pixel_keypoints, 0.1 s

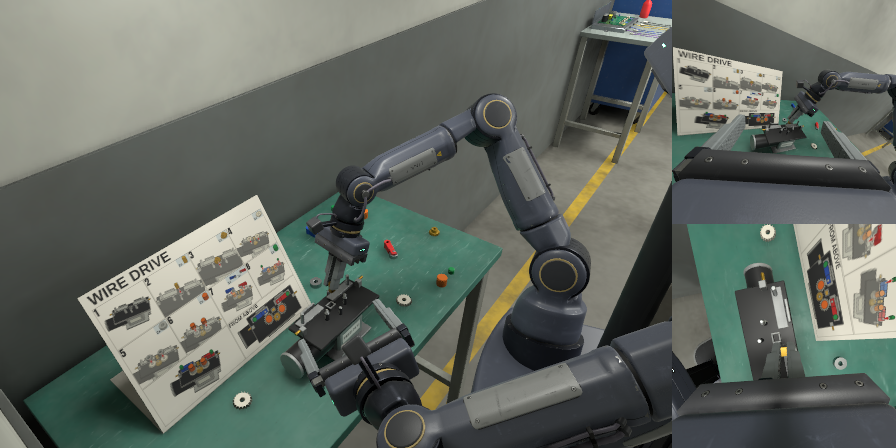R -9 126 1038, -22 90 36, -69 -41 60, 8. L 10 149 680, -33 -36 87, 88 -45 14, 110. Base. Camera 1664, -2 -81 -59

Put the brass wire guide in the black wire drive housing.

R506520491498598492492592486 L540737500546623500466688500 B500500500
